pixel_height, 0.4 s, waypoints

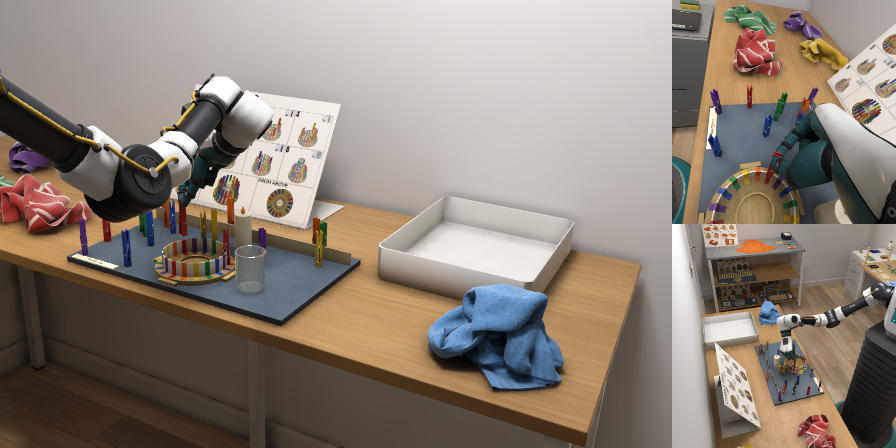R -278 449 1289, -34 92 -20, -51 0 86, 0, tips 16 39 123, 16 55 125, 7 45 63, -10 43 55, -22 42 51. Base. Camera 586, 1 36 93, 100 -3 0

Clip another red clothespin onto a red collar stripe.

R184210112500500500501t502511496i503487495m500500500r500500500l500500500 B500500501
